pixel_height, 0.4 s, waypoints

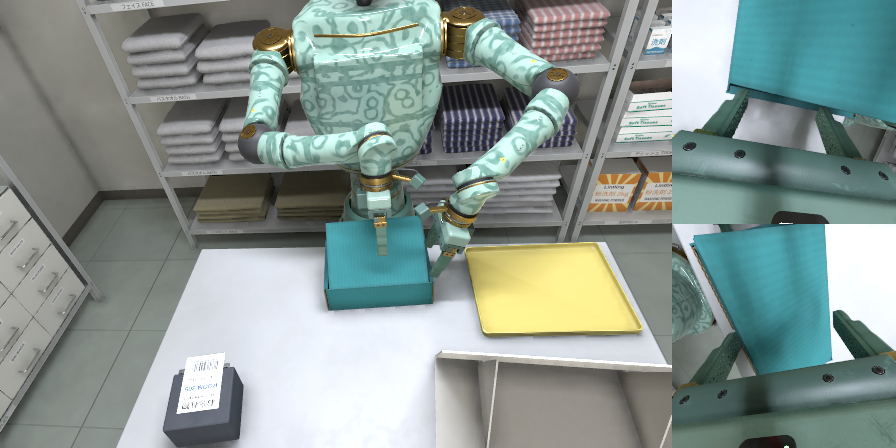R 21 686 717, 0 98 -22, -1 -22 -98, 110. L 131 741 693, -37 93 0, 1 0 100, 81. Base. Camera 827, -8 66 74, 99 11 0

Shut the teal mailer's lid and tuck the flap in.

R380247103510500499500 L431259072501501498499 B500500500
